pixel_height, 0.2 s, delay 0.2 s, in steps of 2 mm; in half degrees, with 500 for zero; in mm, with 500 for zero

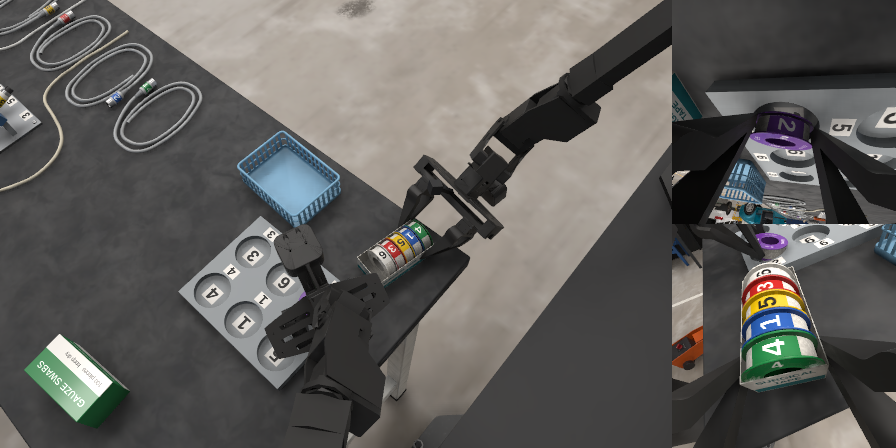R 69 694 360, -65 60 -46, -58 -2 81, 52. L -71 683 254, -21 87 44, -89 1 -45, 45. Camera 1512, -6 87 49, 100 7 0

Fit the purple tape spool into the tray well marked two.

R414240409500500500497 L319307415500500500515
